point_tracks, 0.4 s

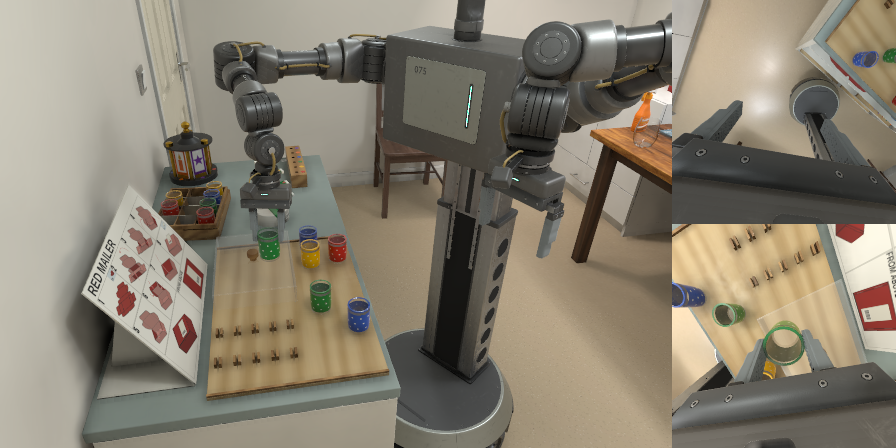R -159 27 1157, 0 94 33, -100 -1 4, 49. L 295 14 820, 1 85 52, -55 -43 72, 110. Base. Camera 801, -1 -85 -52
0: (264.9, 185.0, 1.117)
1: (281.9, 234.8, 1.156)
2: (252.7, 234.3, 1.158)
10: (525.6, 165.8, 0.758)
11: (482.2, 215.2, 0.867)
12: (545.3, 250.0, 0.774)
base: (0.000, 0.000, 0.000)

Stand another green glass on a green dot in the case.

0: (238.0, 170.8, 1.182)
1: (251.9, 219.2, 1.216)
2: (227.9, 217.1, 1.227)
10: (525.3, 165.6, 0.758)
11: (482.0, 215.1, 0.867)
12: (545.1, 249.7, 0.774)
